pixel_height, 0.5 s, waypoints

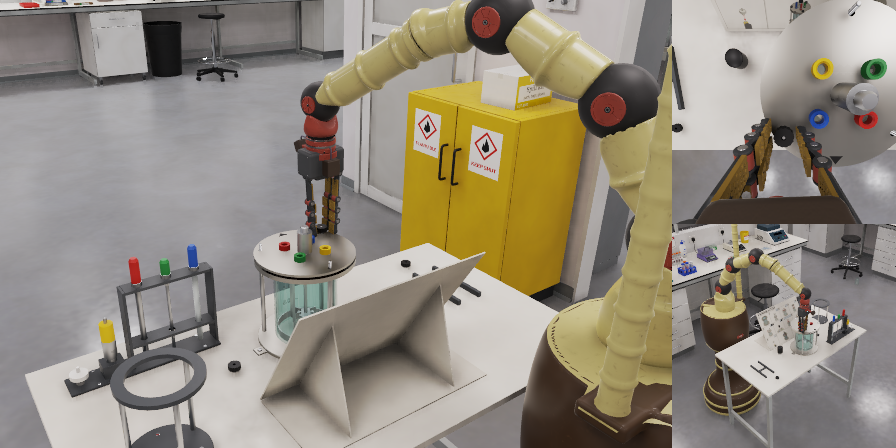R -29 579 1282, 0 100 0, -80 0 -60, 33. Base. Camera 810, 0 41 91, 100 -1 0

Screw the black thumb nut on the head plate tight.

R320224230500507500467 B500501500
